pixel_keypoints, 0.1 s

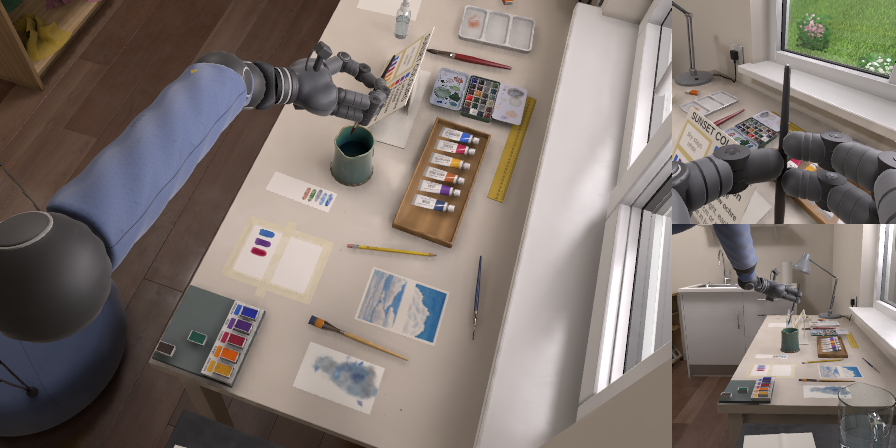R 76 -247 1130, 86 -10 50, 37 81 -46, 0, tips 0 -12 158, 15 8 161, -15 9 161. Base. Camera 1823, 4 -52 -85

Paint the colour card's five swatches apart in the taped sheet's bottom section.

R483294500539288500543300500t500519481i500488493m500490496 B500500500
